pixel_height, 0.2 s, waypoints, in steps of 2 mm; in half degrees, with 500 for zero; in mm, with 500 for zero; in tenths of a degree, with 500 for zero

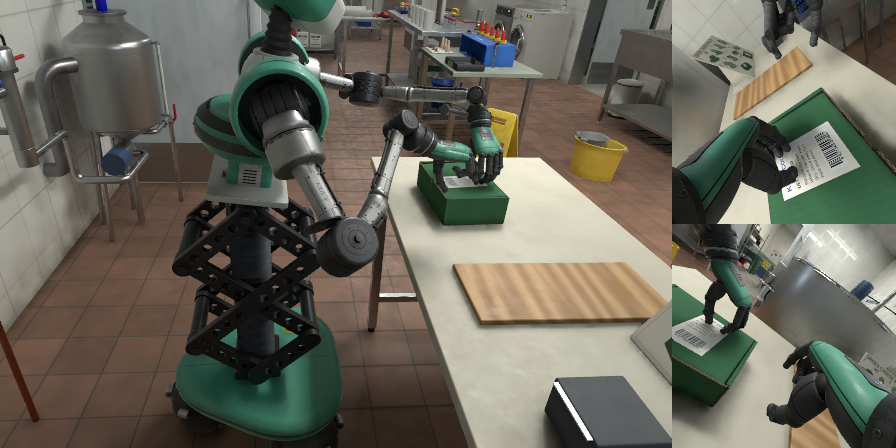R 314 467 1056, 35 94 5, 93 -35 11, 39, tips 15 10 124, 15 85 125, 6 44 74, -10 41 66, -21 39 60. L 409 528 1234, -1 100 0, -19 0 98, 23, tips 17 -28 124, 21 -66 125, 4 -65 125, -12 -67 121, -27 -69 109. Base. Camera 1402, 2 49 87, 100 -3 0

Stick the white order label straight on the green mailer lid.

R459182467500500499499t500501500i500500500m500500500r500500500l499500500 L474163451500501500535t496518500i500482500m500479501r500483500l500486500 B500500500
